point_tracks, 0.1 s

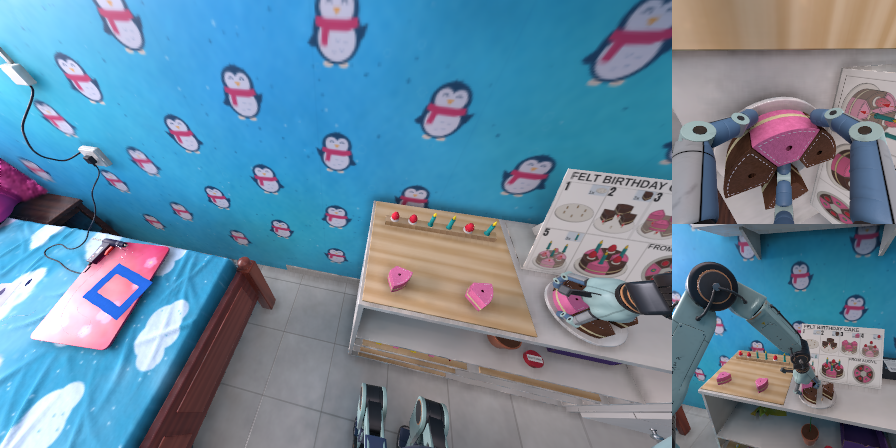R 605 199 577, 15 36 92, 66 -73 18, 67, tips 0 -41 147, 36 21 146, -36 21 146. Base. Camera 615, 0 -64 -77
0: (616.6, 298.0, 0.467)
1: (561.6, 313.8, 0.570)
2: (577.7, 287.1, 0.585)
3: (0.000, -0.041, 0.147)
4: (0.036, 0.021, 0.146)
5: (-0.036, 0.021, 0.146)
base: (0.000, 0.000, 0.000)

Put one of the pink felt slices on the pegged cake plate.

0: (617.4, 297.7, 0.466)
1: (561.9, 313.9, 0.568)
2: (578.4, 286.5, 0.584)
3: (0.000, -0.043, 0.147)
4: (0.037, 0.020, 0.146)
5: (-0.037, 0.021, 0.146)
